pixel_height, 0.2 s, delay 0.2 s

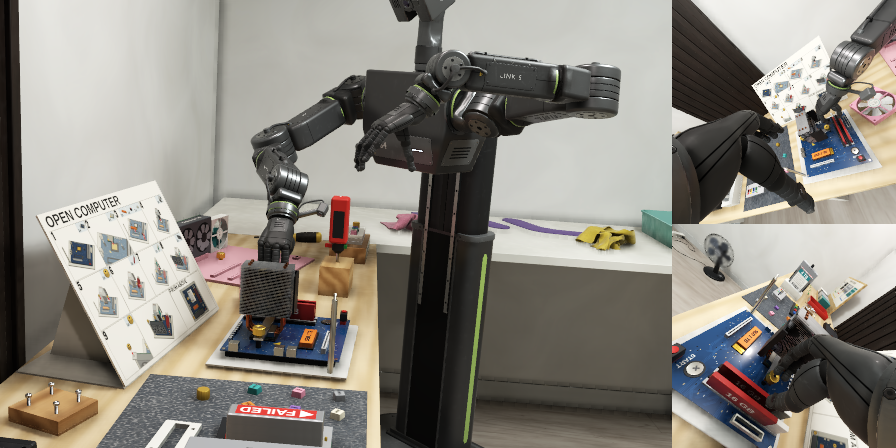R -81 402 1409, 0 100 -7, -9 -7 -99, 24, tips 11 16 106, 20 52 105, 5 53 106, -8 33 55, -18 32 50. L 100 162 1347, 0 100 0, 97 0 23, 81, tips 13 10 103, 18 -89 104, 3 -90 105, -11 -90 102, -24 -88 86. Base. Camera 513, 1 20 98, 100 -6 0

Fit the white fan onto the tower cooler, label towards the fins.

R282247171500500500489t501511499i500500500m500499500r500500500l500500501 L385165351
